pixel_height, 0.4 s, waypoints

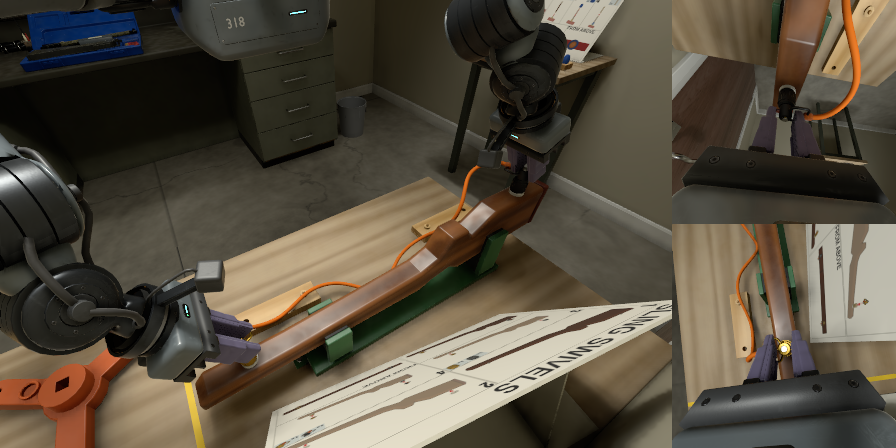R -142 393 198, 46 85 25, 48 0 -87, 23. L 313 313 459, 43 87 24, -49 -1 87, 23. Camera 528, -3 68 73, 100 5 0

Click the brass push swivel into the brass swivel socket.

R227336159500501500500 L527156239499500500500
